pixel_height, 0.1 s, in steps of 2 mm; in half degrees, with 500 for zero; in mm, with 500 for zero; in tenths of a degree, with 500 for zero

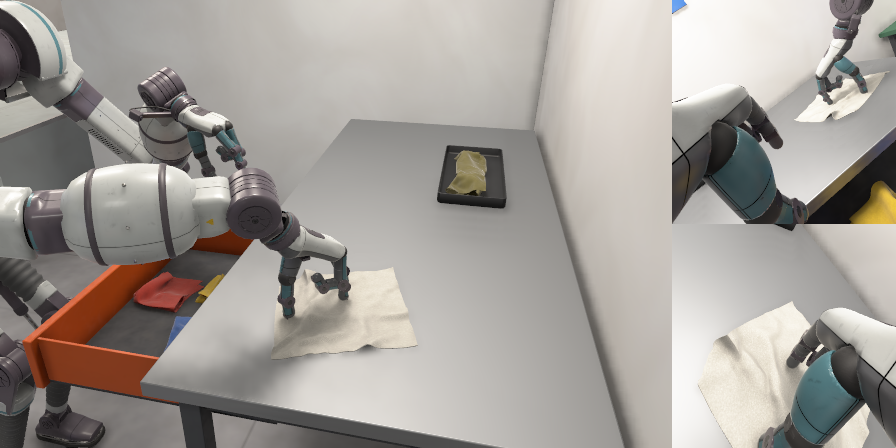R -35 555 822, 0 100 0, 87 0 49, 59, tips 21 4 153, 21 113 155, 9 54 93. L -242 438 1145, 34 92 -21, -79 40 47, 48, tips 21 -11 153, 21 -105 155, 9 -54 93. Base. Camera 1435, 0 44 90, 100 0 0

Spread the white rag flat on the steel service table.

R309298438500495502499t500500500i501497501m500500500 L225173497500500499501i500500500m500499500 B500500500
